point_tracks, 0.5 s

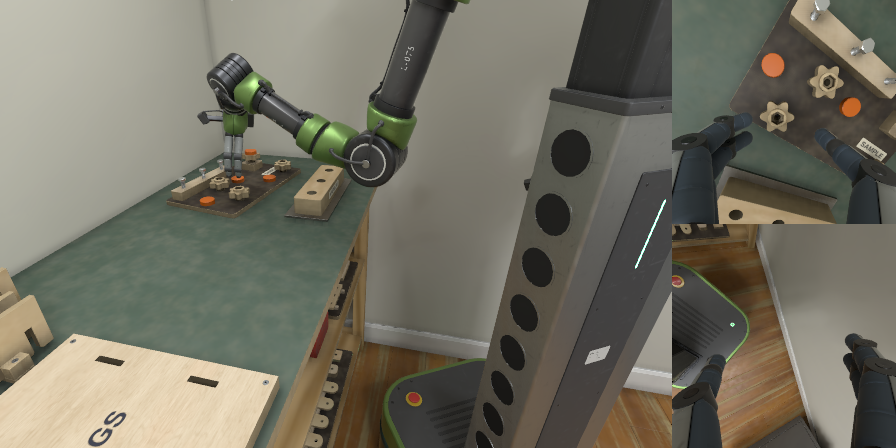R 545 0 1015, 0 63 78, 40 -71 58, 126, tips 0 -75 146, 12 74 147, -12 74 147. L -253 -151 961, -13 84 52, -10 -54 84, 68, tips 0 43 145, 12 -42 146, -12 -42 146. Base. Camera 1241, 0 -89 -47
0: (559.7, 191.7, 0.922)
1: (536.6, 243.2, 0.973)
2: (541.3, 204.2, 1.057)
3: (0.000, -0.075, 0.146)
4: (0.012, 0.074, 0.147)
5: (-0.012, 0.074, 0.147)
10: (234.8, 116.3, 0.898)
11: (237.1, 156.4, 0.998)
12: (232.8, 170.4, 0.925)
13: (0.000, 0.043, 0.145)
14: (0.012, -0.042, 0.146)
15: (-0.012, -0.042, 0.146)
base: (0.000, 0.000, 0.000)

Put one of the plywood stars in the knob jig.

0: (559.6, 191.6, 0.922)
1: (536.6, 243.2, 0.973)
2: (541.3, 204.2, 1.058)
10: (230.0, 131.2, 0.926)
11: (237.6, 171.7, 1.021)
12: (234.5, 183.8, 0.943)
14: (0.012, -0.042, 0.147)
15: (-0.012, -0.042, 0.147)
base: (0.000, 0.000, -0.001)
